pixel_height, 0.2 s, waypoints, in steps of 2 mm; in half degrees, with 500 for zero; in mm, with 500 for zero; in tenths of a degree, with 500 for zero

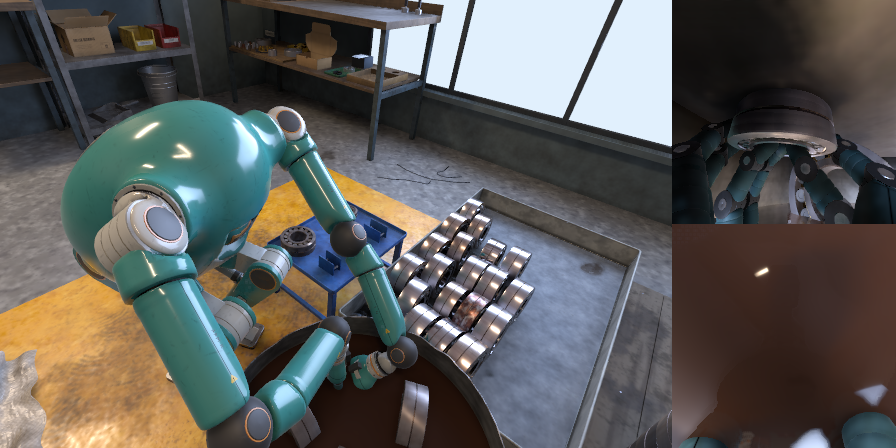R 32 889 481, 1 100 1, -45 0 89, 3, tips 0 -11 146, 12 10 146, -12 10 147. L 28 902 482, -71 71 -4, 7 2 -100, 91, tips 0 53 145, 12 -56 147, -12 -54 147. Base. Camera 1114, 3 60 80, 100 -5 0

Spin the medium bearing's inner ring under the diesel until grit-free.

R329389108499439501525t500487504i500505503m500519505 L329389108500500500486t500451488i500543494m500541494 B500500500
